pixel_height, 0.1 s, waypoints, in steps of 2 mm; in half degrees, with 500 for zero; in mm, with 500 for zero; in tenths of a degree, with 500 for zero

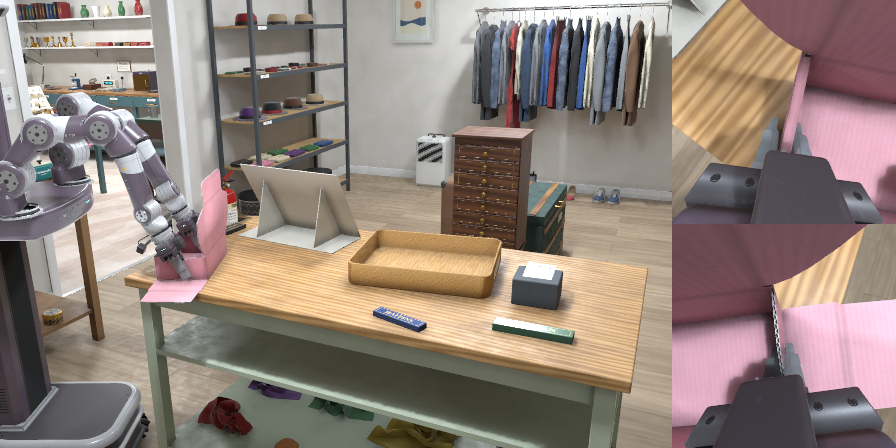R -478 713 1820, 44 90 -3, -1 -2 -100, 6. L -471 708 2068, 45 89 7, -2 9 -100, 18. Base. Camera 1514, -1 30 96, 100 2 0

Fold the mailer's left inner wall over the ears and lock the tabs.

R185275398504499501494 L204249396502498500498 B500500500
